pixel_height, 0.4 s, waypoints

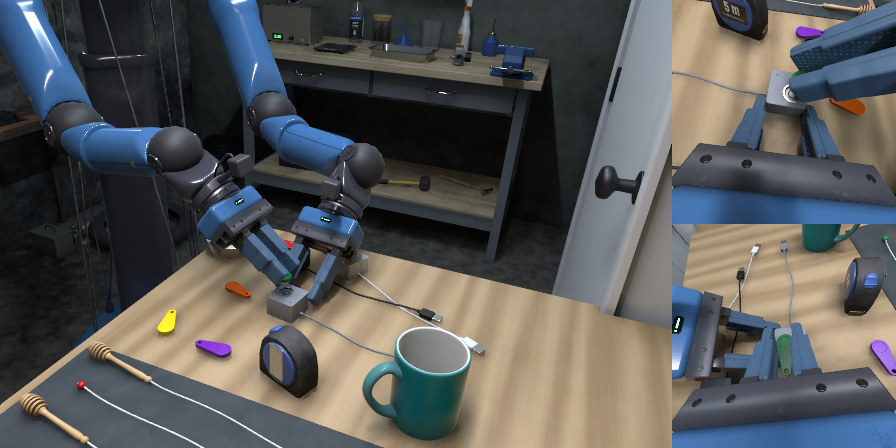R -56 395 648, 72 60 -36, -45 0 -89, 20. L -32 442 665, -39 63 -68, -87 0 50, 44. Camera 462, 2 45 89, 100 -5 0

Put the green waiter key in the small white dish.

R280264070500500500490 L299289020500500500510
